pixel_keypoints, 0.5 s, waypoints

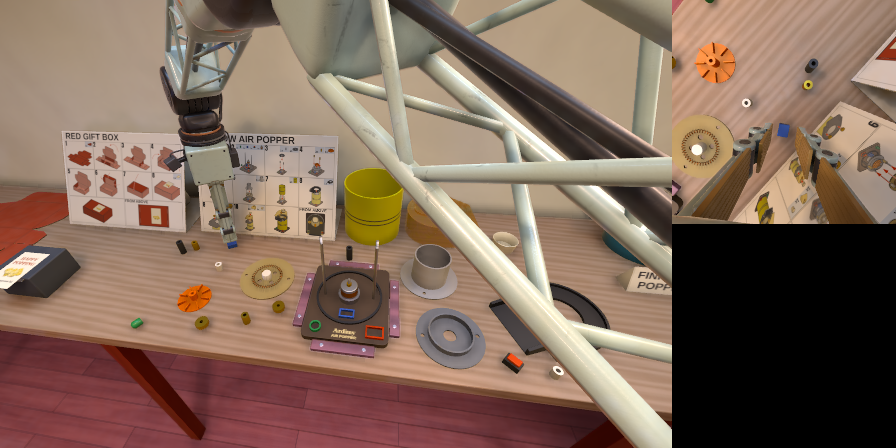R -282 11 782, -1 79 61, -42 -56 72, 41. Base. Camera 545, -3 -78 -62

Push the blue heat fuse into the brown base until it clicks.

R381446487386516489395494493 B500500500
